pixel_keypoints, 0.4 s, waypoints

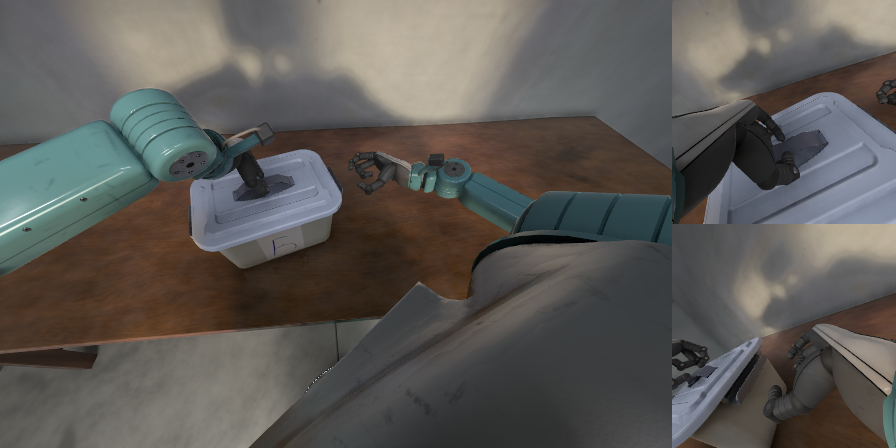R 40 -112 543, -92 39 -1, -33 -76 55, 32, tips 16 14 109, 15 79 109, 6 44 74. L -144 -82 451, 31 46 83, 42 72 -55, 11, tips 16 -29 107, 17 -64 109, 6 -45 63. Base. Head -40 54. Camera 490, 0 -58 -81

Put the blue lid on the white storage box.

R560401500520442496510418503t500500500i500500501m500500500 L385371509430445514427436501t501497497i502507497m500500500 B500500500
